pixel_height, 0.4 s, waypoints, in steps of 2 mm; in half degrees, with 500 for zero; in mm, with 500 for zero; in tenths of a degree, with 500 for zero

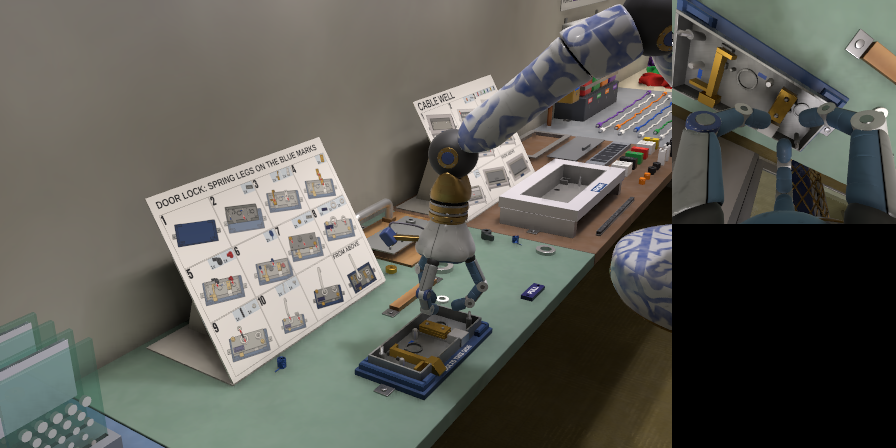R 155 548 1032, -6 100 -7, 58 9 81, 34, tips 0 -24 132, 23 13 133, -21 12 133. Base. Camera 1426, -1 36 93, 100 2 0

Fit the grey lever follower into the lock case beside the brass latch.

R440295450500500500499t500500500i498499500m500500500
